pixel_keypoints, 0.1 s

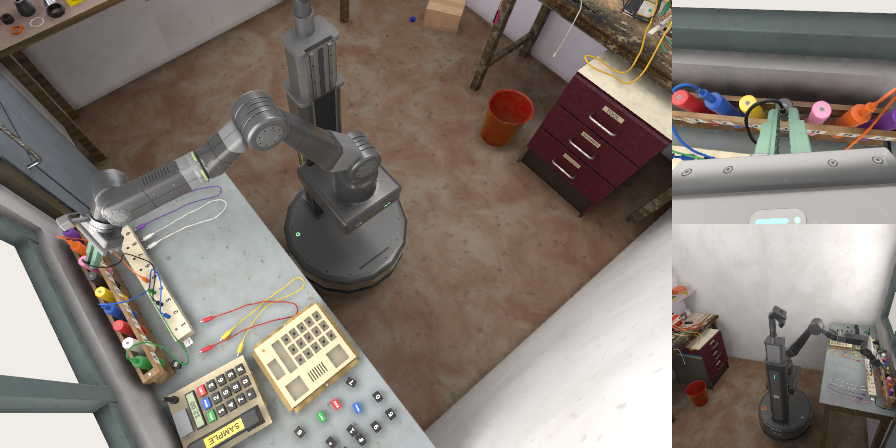R -610 93 1050, -46 76 46, -73 -61 29, 10. Base. Camera 1155, -2 -41 -91

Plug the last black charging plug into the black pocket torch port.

R264509504255567502250559500
